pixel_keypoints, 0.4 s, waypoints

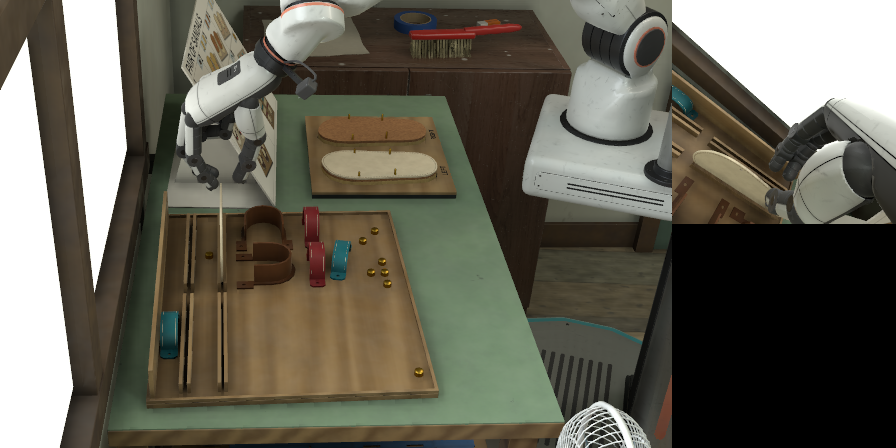R -169 -78 1522, -2 77 64, -100 4 -8, 20, tips 21 46 176, 34 87 178, 9 87 178, -14 57 93, -30 55 85. Base. Camera 923, 4 -84 -54

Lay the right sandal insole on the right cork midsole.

R381344503398442503369443502t500500500m500500500r500500500l500500499
